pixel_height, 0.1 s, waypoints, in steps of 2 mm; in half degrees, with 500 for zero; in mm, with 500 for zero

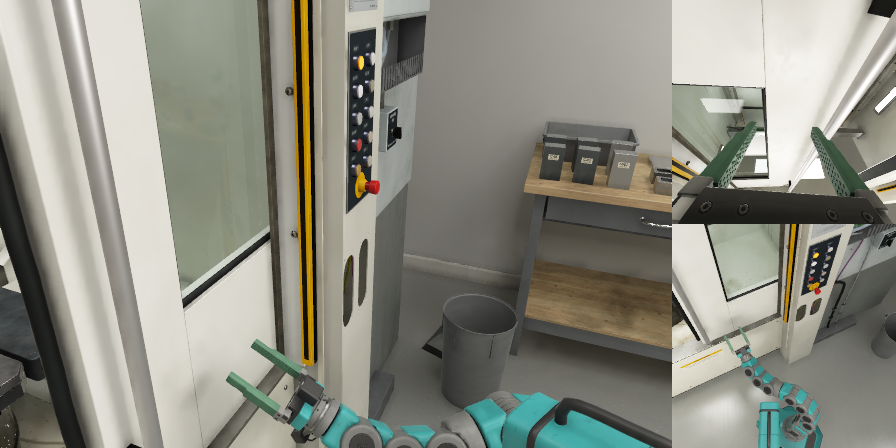R -151 585 708, -83 -50 27, -31 0 -95, 80. Camera 1629, 0 41 91, 100 0 0

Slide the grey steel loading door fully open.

R235374517499503498500
